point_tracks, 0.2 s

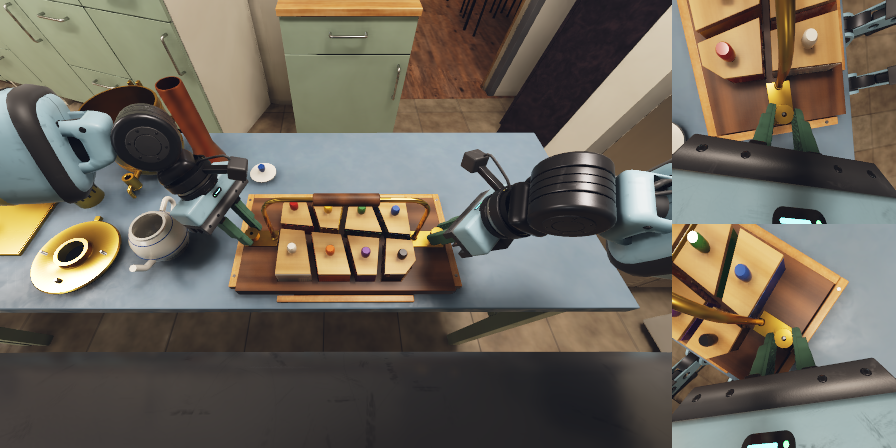R 190 17 471, -29 23 93, 71 -60 37, 23. L -158 15 473, 38 60 71, -35 80 -49, 24. Base. Head 0 58. Camera 1199, 0 -52 -85
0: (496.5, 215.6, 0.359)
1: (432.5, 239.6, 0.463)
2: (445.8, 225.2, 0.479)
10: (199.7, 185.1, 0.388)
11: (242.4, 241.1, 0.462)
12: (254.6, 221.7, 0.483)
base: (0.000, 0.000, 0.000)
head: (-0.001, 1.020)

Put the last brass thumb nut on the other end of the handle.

0: (485.2, 222.5, 0.355)
1: (432.9, 234.8, 0.470)
2: (442.2, 231.4, 0.474)
10: (211.9, 176.8, 0.398)
11: (245.1, 235.0, 0.470)
12: (254.3, 228.4, 0.477)
head: (-0.002, 1.020)
